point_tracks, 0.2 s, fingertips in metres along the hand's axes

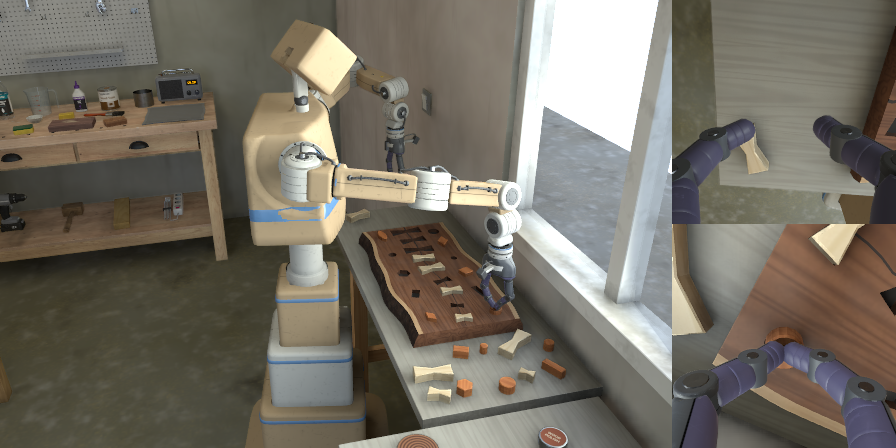R 415 207 1623, 4 89 45, -65 -32 69, 0, tips 0 -7 145, 0 6 146. L 205 -164 2161, 4 89 45, 34 41 -85, 40, tips 0 29 146, 0 -28 147. Base. Camera 996, -4 -89 -45
0: (497.9, 262.6, 1.570)
1: (497.5, 304.1, 1.616)
2: (491.1, 301.0, 1.630)
3 thumb: (0.000, -0.007, 0.145)
4 index: (0.000, 0.006, 0.146)
10: (394.2, 142.7, 2.108)
11: (397.7, 178.7, 2.136)
12: (390.4, 172.7, 2.187)
13 thumb: (0.000, 0.029, 0.146)
14 index: (0.000, -0.028, 0.147)
base: (0.000, 0.000, 0.000)

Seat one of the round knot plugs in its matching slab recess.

0: (496.1, 267.5, 1.574)
1: (495.6, 308.6, 1.621)
2: (489.3, 305.5, 1.635)
3 thumb: (0.000, -0.004, 0.144)
4 index: (0.000, 0.001, 0.144)
10: (393.9, 142.7, 2.108)
11: (397.5, 178.6, 2.136)
12: (390.2, 172.7, 2.187)
13 thumb: (0.000, 0.028, 0.146)
